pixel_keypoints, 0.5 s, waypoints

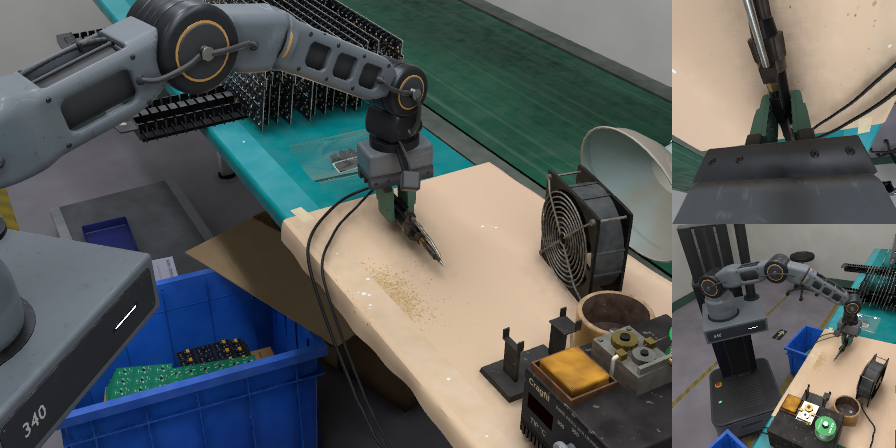R 87 -25 1277, 6 86 51, -94 22 -26, 19. Camera 685, -4 -85 -53

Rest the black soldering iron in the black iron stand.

R593337400600459403586463406
